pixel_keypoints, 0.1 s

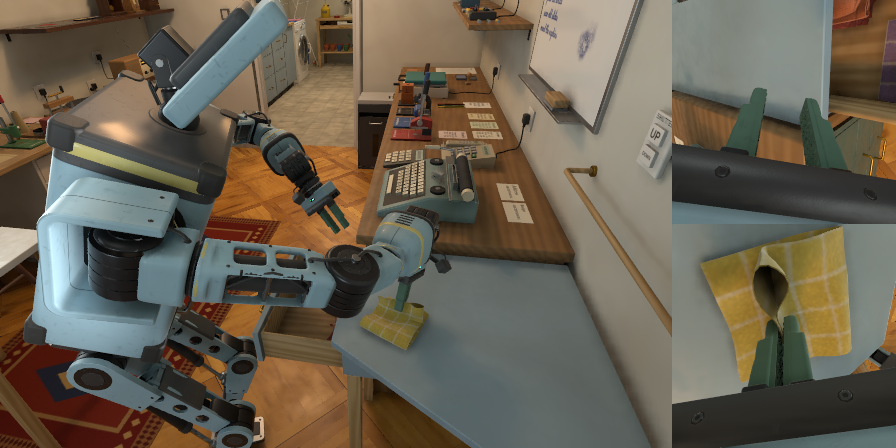R 156 197 938, -18 96 22, -52 9 -85, 2. L 12 7 1092, 60 80 10, -61 37 70, 30. Base. Camera 1459, -4 -84 -55

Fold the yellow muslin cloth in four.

R575550506564617503563620510 L478451500 B500500500
